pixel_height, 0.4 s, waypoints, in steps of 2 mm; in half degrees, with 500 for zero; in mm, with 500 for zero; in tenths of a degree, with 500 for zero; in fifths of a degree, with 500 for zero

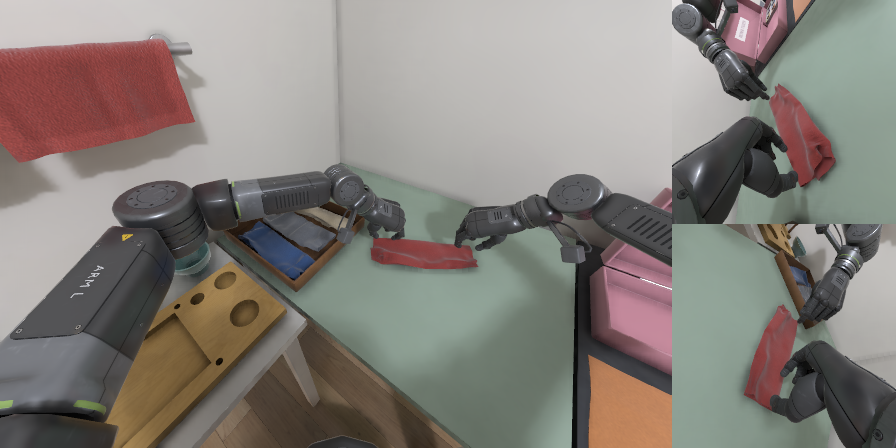R 322 430 389, 5 96 28, -97 -2 23, 18, tips 15 23 124, 15 69 126, 7 44 74, -10 40 66, -21 39 59. L 117 430 430, 7 93 36, -98 0 18, 19, tips 15 -23 124, 15 -71 125, 7 -44 74, -10 -40 66, -22 -39 60. Base. Head 12 32. Camera 1261, -2 66 75, 100 4 0

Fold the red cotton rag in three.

R468245417493520503486t501512498i502487497m499500500r500501500l501500500 L385236417491479500492t500495500i500505500m500500501r500500501l501500500 B500500500
